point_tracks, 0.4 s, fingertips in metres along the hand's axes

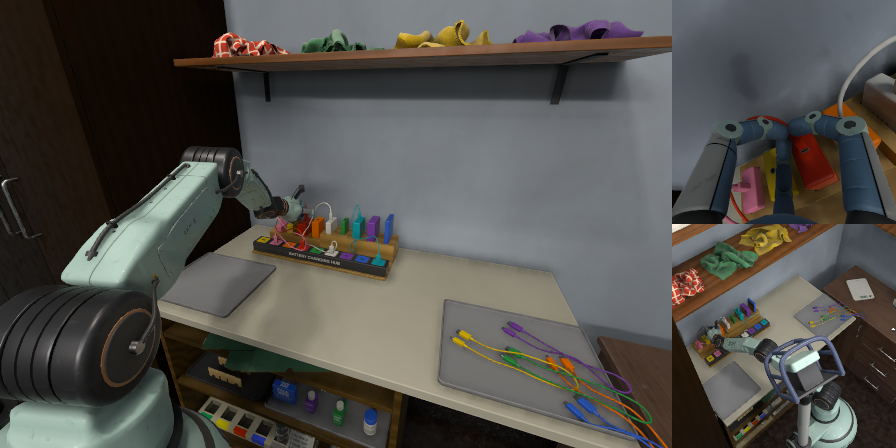R -119 -50 1194, 45 5 89, 31 93 -21, 3, tips 0 -3 132, 13 6 132, -10 5 131. Base. Camera 551, 0 -92 -40
0: (286.6, 207.4, 1.088)
1: (304.0, 207.5, 1.197)
2: (305.7, 212.9, 1.192)
3 thumb: (0.000, -0.003, 0.132)
4 index: (0.013, 0.006, 0.132)
5 middle: (-0.010, 0.005, 0.131)
base: (0.000, 0.000, 0.000)

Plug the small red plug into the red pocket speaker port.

0: (286.7, 209.2, 1.086)
1: (303.9, 209.8, 1.196)
2: (305.3, 214.4, 1.191)
3 thumb: (0.000, 0.000, 0.129)
4 index: (0.007, 0.004, 0.129)
5 middle: (-0.008, 0.005, 0.130)
